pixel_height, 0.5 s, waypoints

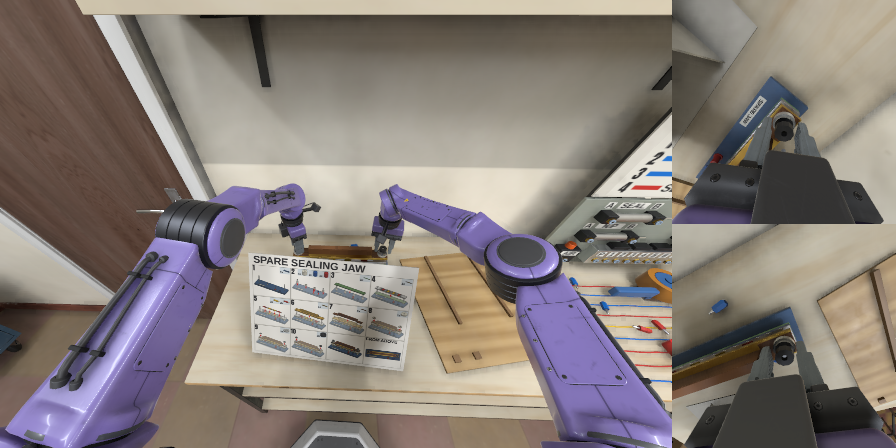R 165 600 509, 0 100 0, 97 0 -24, 35. L -135 600 518, 0 100 0, -45 0 89, 35. Base. Camera 706, 0 69 72, 100 0 0

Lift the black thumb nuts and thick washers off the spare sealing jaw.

R382248098500533500500 L297246098500532500500 B500500500
